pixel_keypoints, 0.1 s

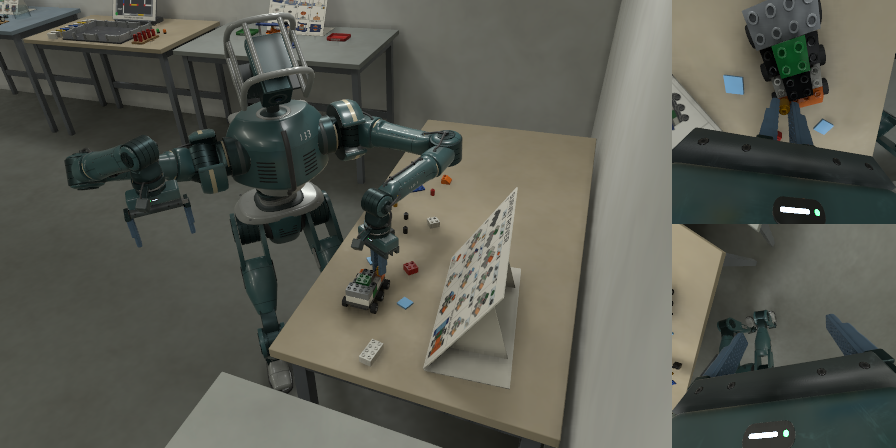R -391 23 1218, 7 81 58, -93 26 -25, 110. L 116 118 1418, 8 81 58, -60 -42 68, 14. Base. Camera 996, -7 -81 -58

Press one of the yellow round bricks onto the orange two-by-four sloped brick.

R316447500 L541511501540562497544568504
